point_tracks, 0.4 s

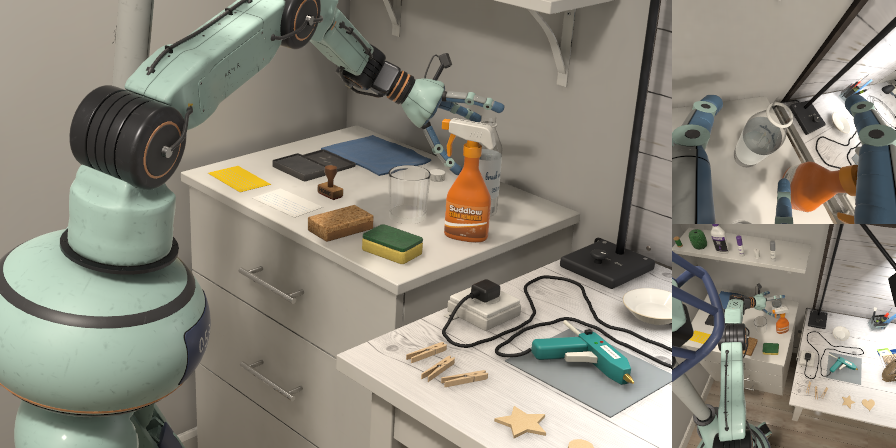R 263 -175 2113, 87 48 12, -10 40 -91, 142, tips 0 -82 147, 71 41 147, -71 41 147. Camera 870, 2 -91 -41
0: (420.1, 98.5, 2.098)
1: (473.9, 116.6, 2.187)
2: (475.4, 144.7, 2.039)
3: (0.000, -0.082, 0.147)
4: (0.071, 0.041, 0.147)
5: (-0.071, 0.041, 0.147)

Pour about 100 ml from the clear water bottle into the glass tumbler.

0: (434.9, 125.4, 2.117)
1: (488.2, 141.9, 2.204)
2: (490.0, 171.7, 2.057)
